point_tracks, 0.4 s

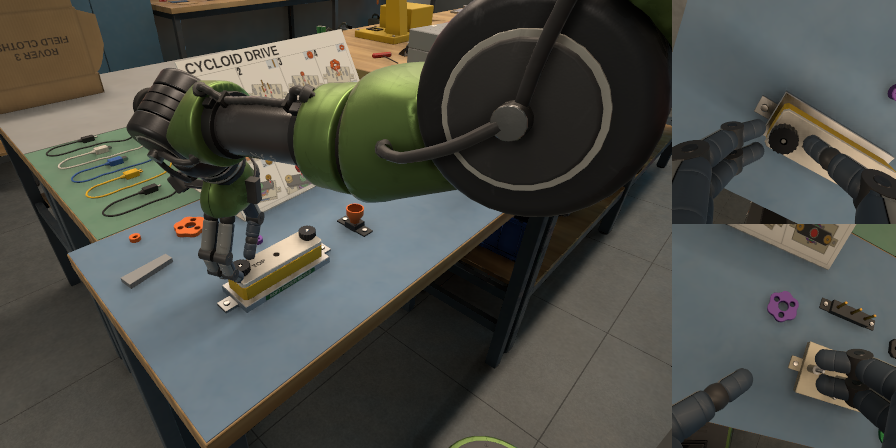R 234 -172 812, -29 52 80, 36 -71 60, 49, tips 0 -34 131, 12 33 132, -12 33 132. L -136 51 601, -1 85 52, 35 -48 80, 34, tips 0 26 145, 12 -25 147, -12 -25 146. Base. Camera 449, 0 -83 -56
0: (494.9, 83.6, 0.716)
1: (454.1, 143.9, 0.792)
2: (460.9, 122.6, 0.833)
3: (0.000, -0.034, 0.131)
4: (0.012, 0.033, 0.132)
5: (-0.012, 0.033, 0.132)
10: (228.3, 182.5, 0.538)
11: (248.3, 249.1, 0.622)
12: (228.3, 270.2, 0.579)
13: (0.000, 0.026, 0.145)
14: (0.012, -0.025, 0.147)
15: (-0.012, -0.025, 0.146)
base: (0.000, 0.000, 0.000)

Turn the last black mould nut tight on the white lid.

0: (495.0, 83.6, 0.717)
1: (454.2, 143.9, 0.792)
2: (461.0, 122.6, 0.833)
3: (0.000, -0.033, 0.130)
10: (224.1, 186.0, 0.540)
11: (231.1, 252.6, 0.622)
12: (246.4, 271.1, 0.584)
15: (-0.012, -0.024, 0.146)
